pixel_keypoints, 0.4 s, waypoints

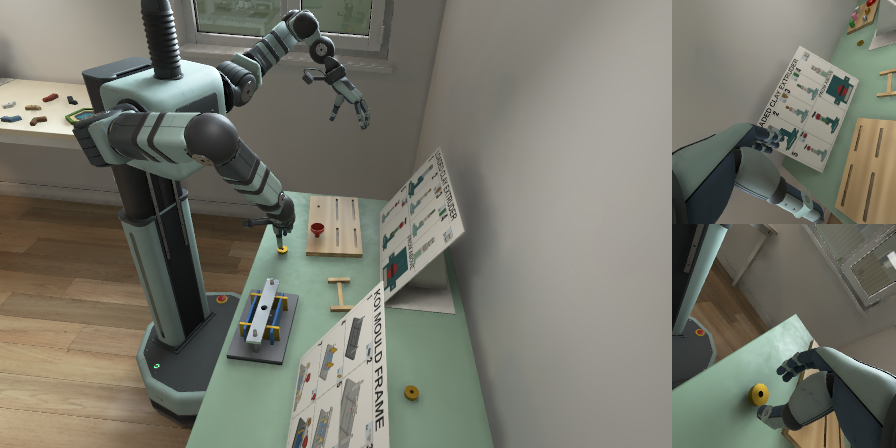R -155 42 1157, -5 79 61, 1 -61 79, 43, tips 13 11 104, 19 67 106, 6 67 105, -9 34 56. L 34 -292 1162, -6 80 60, -90 -30 32, 81, tips 13 10 103, 18 -89 104, 3 -89 105, -11 -90 102. Base. Camera 792, 6 -80 -60

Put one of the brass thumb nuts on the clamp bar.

R444486522444545524446526517t500500500i500500500m500500500r500500500 L514283500 B500500500
